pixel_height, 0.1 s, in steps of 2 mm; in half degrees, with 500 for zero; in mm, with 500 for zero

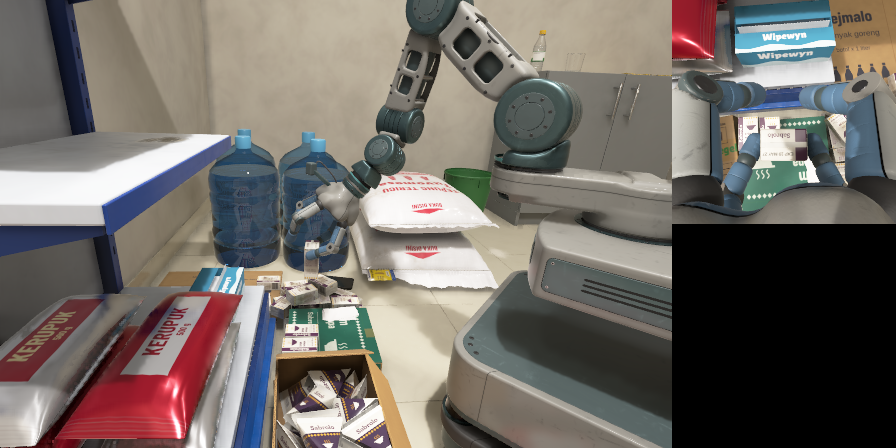R -65 310 765, -66 75 -1, 53 47 71, 61, tips 0 -37 155, 33 0 155, 0 43 157, -43 0 157. Camera 644, 1 33 94, 100 -4 0

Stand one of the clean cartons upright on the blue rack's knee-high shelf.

R291219192501499499485t500499500i500500500m500489498r511500498
